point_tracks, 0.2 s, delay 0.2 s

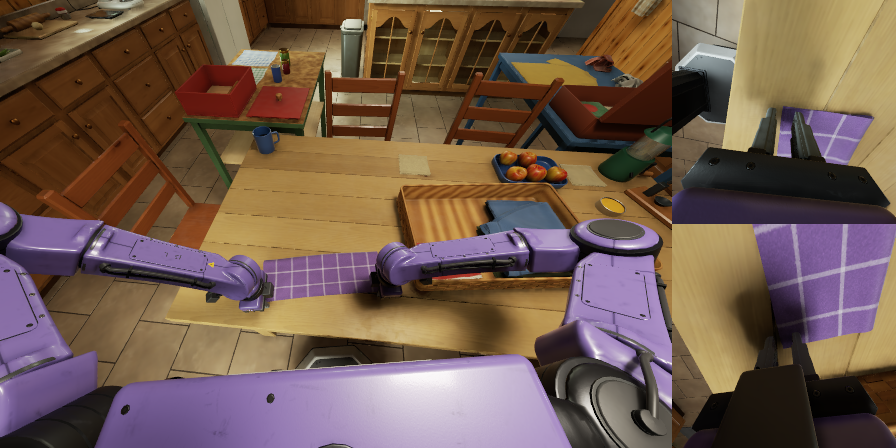R 137 193 672, 0 51 86, -6 -86 51, 24. L -209 220 654, -1 51 86, -6 -86 51, 24. Base. Camera 685, 0 -57 -82
0: (388.7, 274.8, 0.569)
1: (381.8, 294.7, 0.661)
2: (379.4, 280.0, 0.683)
10: (250.4, 287.5, 0.551)
11: (264.2, 290.9, 0.665)
12: (262.6, 306.3, 0.643)
base: (0.000, 0.000, 0.000)

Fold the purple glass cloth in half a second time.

0: (388.2, 273.4, 0.575)
1: (382.0, 297.8, 0.658)
2: (379.4, 283.5, 0.684)
10: (251.5, 285.5, 0.558)
11: (264.6, 294.1, 0.667)
12: (262.6, 309.2, 0.640)
